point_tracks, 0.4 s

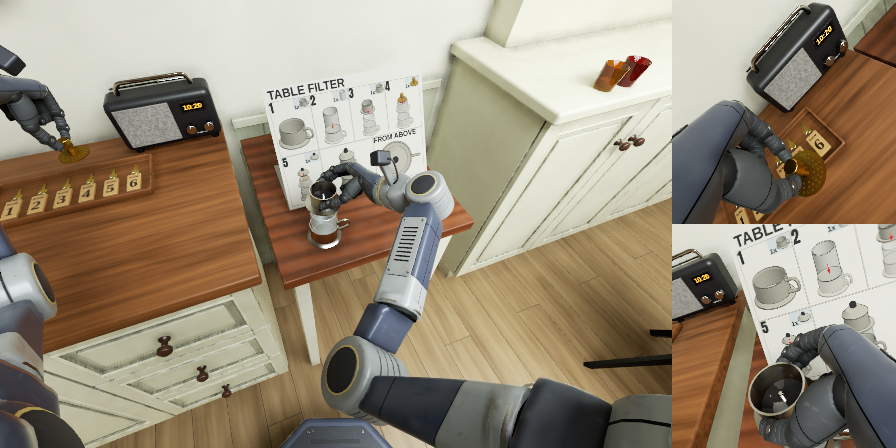R -25 -67 669, -83 36 42, -3 -78 62, 52, tips 14 13 124, 23 79 125, 6 80 125, -10 43 56, -22 42 51. L -493 -152 551, 0 62 78, 11 78 -62, 5, tips 15 -33 124, 16 -61 125, 7 -45 65, -10 -43 58, -21 -41 52. Base. Camera 630, 0 -62 -78
0: (372.2, 168.0, 0.619)
1: (323.4, 204.6, 0.646)
2: (323.2, 180.8, 0.691)
3: (0.014, 0.013, 0.124)
4: (0.023, 0.079, 0.125)
5: (0.006, 0.080, 0.125)
6: (-0.010, 0.043, 0.056)
7: (-0.022, 0.042, 0.051)
10: (2.1, 69.7, 0.457)
11: (55.6, 142.0, 0.543)
12: (61.7, 133.5, 0.559)
13: (0.015, -0.033, 0.124)
14: (0.016, -0.061, 0.125)
15: (0.007, -0.045, 0.065)
16: (-0.010, -0.043, 0.058)
17: (-0.021, -0.041, 0.052)
base: (0.000, 0.000, 0.000)

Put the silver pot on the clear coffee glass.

0: (371.8, 170.7, 0.626)
1: (323.6, 204.4, 0.657)
2: (323.2, 185.5, 0.693)
3: (0.017, 0.051, 0.114)
4: (0.022, 0.059, 0.122)
5: (0.005, 0.060, 0.119)
7: (-0.021, 0.042, 0.051)
10: (2.4, 69.4, 0.457)
11: (56.4, 141.0, 0.545)
12: (61.3, 134.2, 0.557)
13: (0.015, -0.038, 0.123)
14: (0.016, -0.055, 0.124)
17: (-0.022, -0.041, 0.051)
